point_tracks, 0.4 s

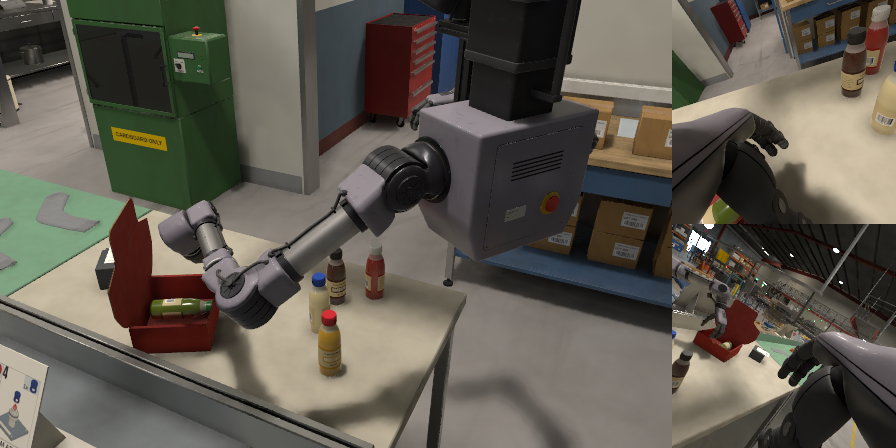R 267 -277 1652, -42 85 32, -90 -33 -29, 60, tips 15 9 124, 24 84 125, 5 84 125, -14 84 122, -36 85 110. L -274 159 1405, 23 93 30, -21 35 -91, 80, tips 15 1 124, 25 -94 126, 5 -95 125, -15 -94 122, -38 -93 108. Base. Camera 966, -1 -87 -49
0: (444.7, 92.0, 1.614)
1: (436.6, 134.6, 1.664)
2: (413.6, 124.3, 1.641)
3: (0.015, 0.009, 0.124)
4: (0.024, 0.084, 0.125)
5: (0.005, 0.084, 0.125)
6: (-0.014, 0.084, 0.122)
7: (-0.036, 0.085, 0.110)
10: (212.1, 242.5, 1.369)
11: (218.1, 295.5, 1.360)
12: (233.6, 277.5, 1.451)
13: (0.015, 0.001, 0.124)
14: (0.025, -0.094, 0.126)
15: (0.005, -0.095, 0.125)
16: (-0.015, -0.094, 0.122)
17: (-0.038, -0.093, 0.108)
base: (0.000, 0.000, 0.000)

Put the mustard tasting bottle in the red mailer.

0: (444.7, 91.9, 1.614)
1: (436.6, 134.6, 1.664)
2: (413.7, 124.3, 1.641)
4: (0.024, 0.083, 0.125)
10: (229.3, 264.0, 1.352)
11: (248.2, 313.5, 1.317)
12: (268.3, 294.2, 1.404)
13: (0.015, 0.000, 0.124)
